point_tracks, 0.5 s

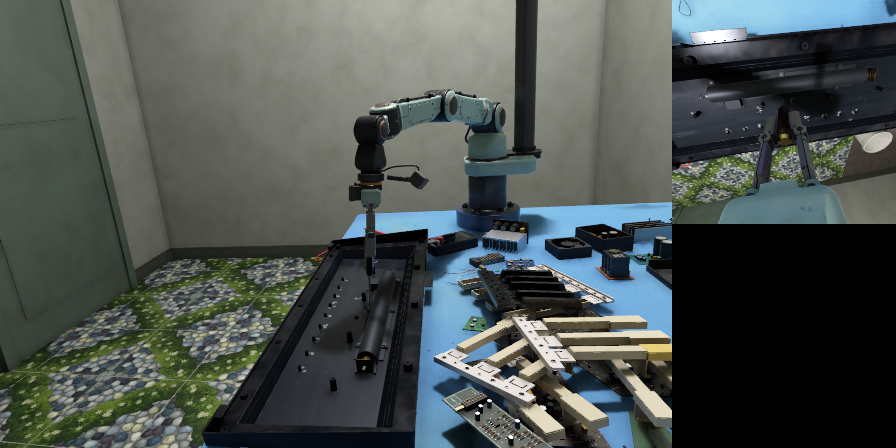R 61 39 797, 1 99 17, -5 17 -98, 14. Camera 391, -10 -96 -28
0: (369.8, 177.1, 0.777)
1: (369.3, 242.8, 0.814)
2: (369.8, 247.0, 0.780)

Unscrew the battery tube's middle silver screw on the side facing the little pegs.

0: (370.2, 175.3, 0.776)
1: (367.2, 242.1, 0.806)
2: (373.0, 244.2, 0.788)
